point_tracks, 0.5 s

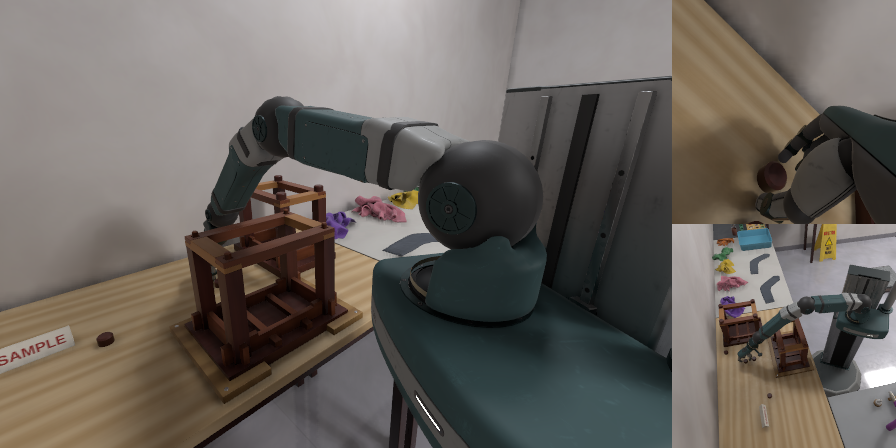R -372 143 946, 0 94 33, -69 -24 69, 26, tips 15 19 124, 15 75 125, 7 44 74. Base. Camera 1267, 0 -94 -33
0: (201.8, 233.6, 0.906)
1: (210.8, 274.7, 0.930)
2: (204.3, 269.4, 0.962)
3: (0.015, 0.019, 0.124)
4: (0.015, 0.075, 0.125)
5: (0.007, 0.044, 0.074)
base: (0.000, 0.000, 0.000)

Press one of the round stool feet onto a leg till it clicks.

0: (202.0, 234.7, 0.907)
1: (210.4, 275.2, 0.934)
2: (204.9, 270.7, 0.960)
3: (0.015, 0.024, 0.124)
4: (0.014, 0.070, 0.125)
